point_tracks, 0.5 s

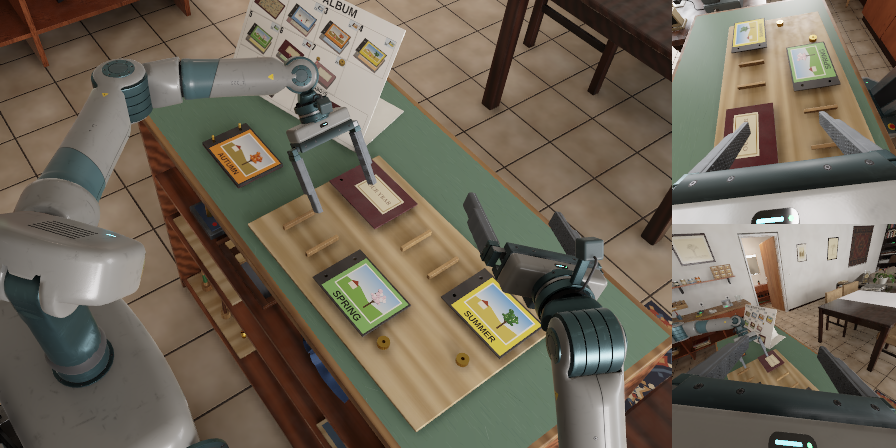R 256 -15 978, -9 -57 81, 95 19 24, 128. L 17 -66 1428, 35 89 29, -81 44 -38, 128. Camera 1159, 3 -62 -78
0: (542.7, 264.6, 0.880)
1: (467.4, 202.2, 0.960)
2: (559.0, 222.2, 0.996)
10: (323.0, 138.4, 1.393)
11: (314.1, 206.9, 1.400)
12: (371.2, 176.8, 1.457)

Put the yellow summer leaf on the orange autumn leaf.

0: (543.0, 265.0, 0.880)
1: (467.6, 202.5, 0.960)
2: (559.3, 222.6, 0.996)
10: (377.4, 172.1, 1.346)
11: (369.0, 243.0, 1.351)
12: (425.9, 210.2, 1.407)
